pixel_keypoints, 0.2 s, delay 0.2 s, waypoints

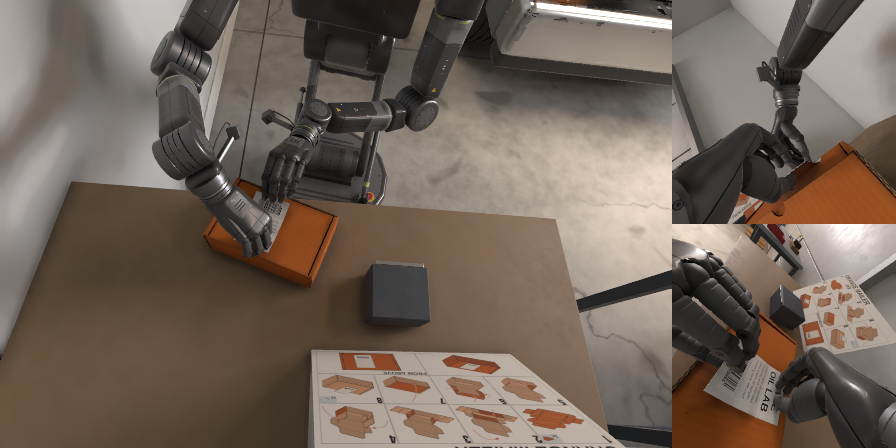R -166 27 719, -14 53 84, 88 45 -14, 6, tips 15 36 124, 21 57 125, 4 57 125, -13 58 122, -27 60 110. L -135 -61 748, -29 95 5, 11 -2 99, 16, tips 15 -31 124, 21 -62 125, 4 -62 126, -13 -62 122, -28 -65 109. Base. Camera 1570, 10 -41 -90

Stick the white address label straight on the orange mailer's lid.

R414471509410515509423526508t501499501i500501501m500500500r500500500l500501500 L448371478437456498431457499t500500500i500501500m500500500r500500500l501500500 B500500500
